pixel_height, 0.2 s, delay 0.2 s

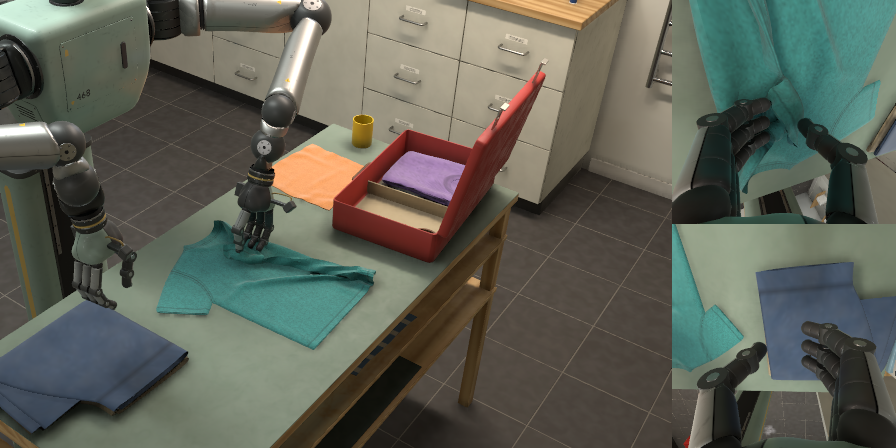R -368 1022 1210, 18 98 -2, -56 8 -82, 40, tips 0 -29 145, 23 28 146, 0 28 147, -23 28 146. L -153 1149 1537, -19 92 -33, -44 -38 -81, 32, tips 0 25 145, 23 -24 146, 0 -24 146, -23 -24 147. Base. Camera 1190, 3 58 82, 100 -5 0

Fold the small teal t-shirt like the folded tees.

R113288169500500500501t500500500i500500500m500500500r500500500 L244246037504501497496t500496499i500502500m500502500r500502500 B500500500
